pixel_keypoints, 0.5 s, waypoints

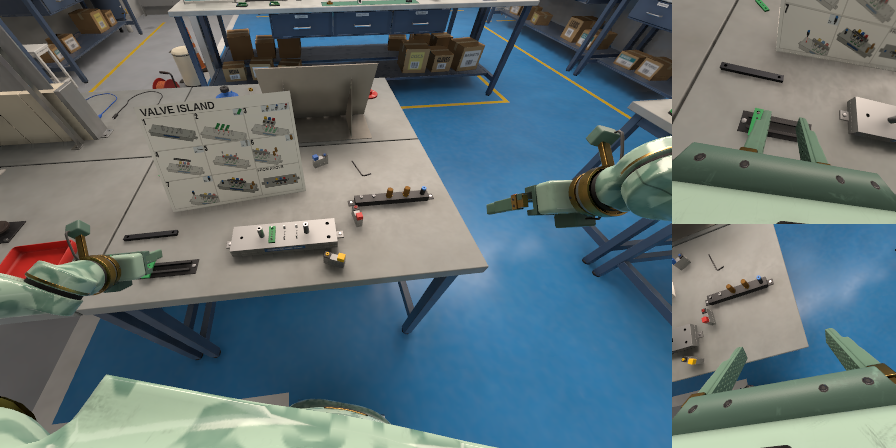R 360 -32 485, -4 9 100, 100 -4 5, 110. L -441 73 588, -8 -12 99, 99 -9 7, 36. Base. Camera 602, 0 -62 -78

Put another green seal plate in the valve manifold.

R749455501 L253586521310559517284562517 B500500500
